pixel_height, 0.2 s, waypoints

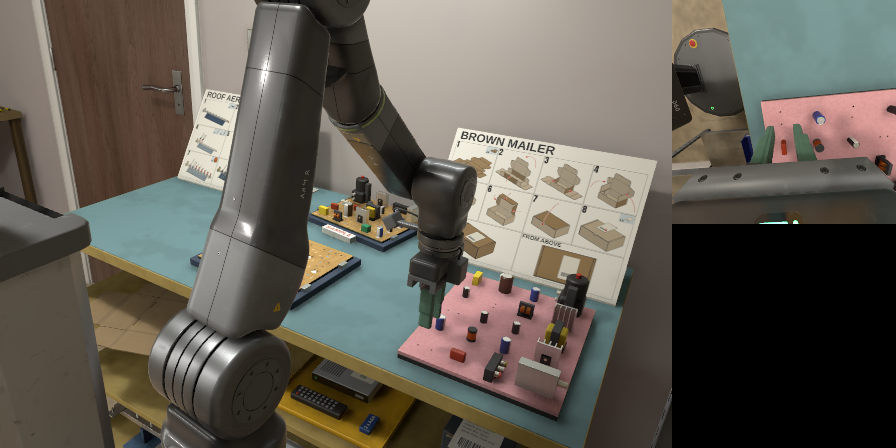R 171 491 749, -1 100 0, 54 0 84, 26. Base. Camera 568, 1 41 91, 100 -3 0

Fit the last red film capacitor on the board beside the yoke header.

R453328070500499500500 B500500500
